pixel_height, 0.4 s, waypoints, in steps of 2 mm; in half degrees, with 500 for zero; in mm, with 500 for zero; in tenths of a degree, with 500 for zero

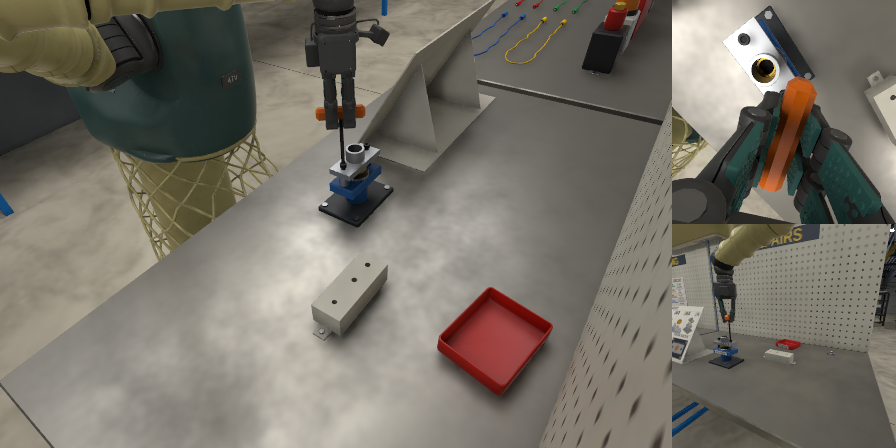R -14 376 696, 0 100 0, 3 0 -100, 17. Base. Camera 1458, -4 67 74, 100 6 0

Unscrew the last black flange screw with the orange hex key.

R339112543500494500483 B500500500
